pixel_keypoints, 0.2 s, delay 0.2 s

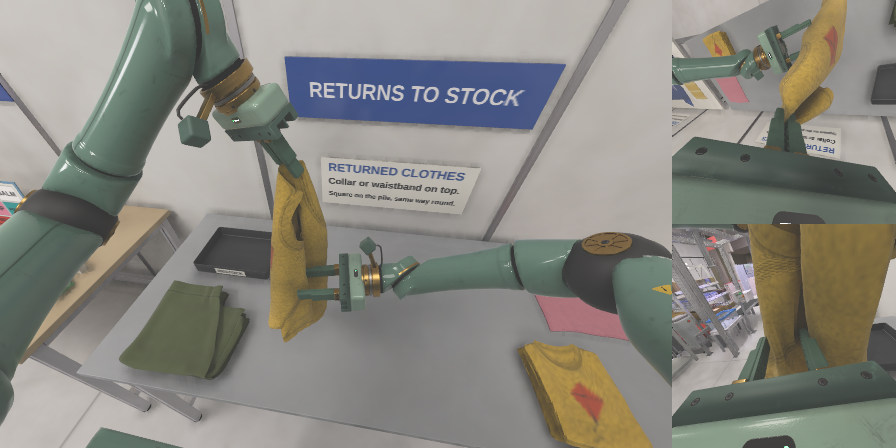R -64 123 523, -100 7 6, 0 -66 75, 42. L -69 -88 403, 44 59 68, -75 -18 63, 3. Base. Head 10 42. Camera 820, 0 -74 -67

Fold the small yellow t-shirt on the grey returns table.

R524582502466595528466578479 L405313500453416496460416504 B500500500
